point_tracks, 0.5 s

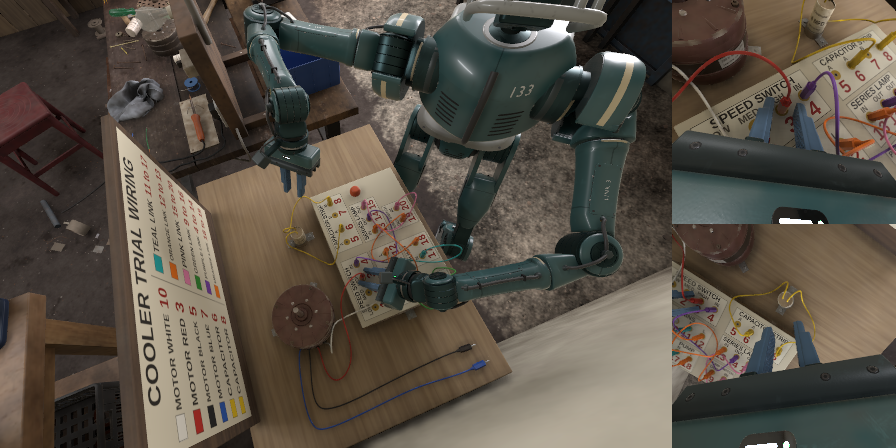R -99 -83 721, -6 65 75, -91 -34 22, 25. L 78 137 780, -65 0 76, 39 -86 33, 25. Base. Camera 1598, -8 -41 -91
0: (290.8, 144.8, 0.631)
1: (301.7, 190.9, 0.716)
2: (284.8, 184.8, 0.726)
10: (403.8, 283.6, 0.689)
11: (368.6, 268.5, 0.788)
12: (362.2, 284.7, 0.773)
base: (0.000, 0.000, 0.000)

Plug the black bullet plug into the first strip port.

0: (290.9, 144.8, 0.631)
1: (301.8, 191.0, 0.716)
2: (284.8, 184.9, 0.726)
10: (422.9, 277.9, 0.573)
11: (390.3, 268.3, 0.689)
12: (383.5, 287.0, 0.674)
